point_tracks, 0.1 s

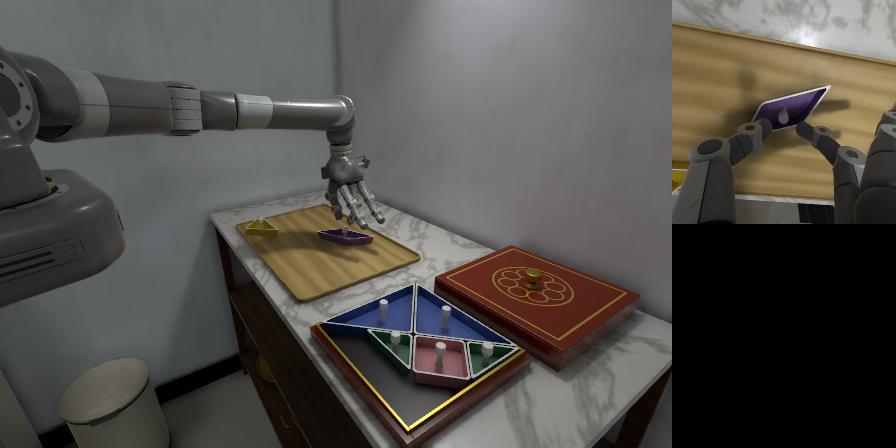R 25 -26 988, 6 93 36, 59 25 -77, 31, tips 0 -28 176, 30 122 159, 0 26 178, -30 123 159. Camera 1241, -5 -92 -38
0: (341.1, 173.7, 0.945)
1: (338.3, 212.2, 1.008)
2: (348.9, 216.2, 0.969)
3: (0.000, -0.028, 0.176)
4: (0.030, 0.122, 0.159)
5: (0.000, 0.026, 0.178)
6: (-0.030, 0.123, 0.159)

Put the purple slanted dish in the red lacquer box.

0: (341.2, 178.3, 0.950)
1: (338.3, 216.2, 1.013)
2: (349.0, 220.5, 0.974)
4: (0.030, 0.126, 0.155)
6: (-0.030, 0.125, 0.156)
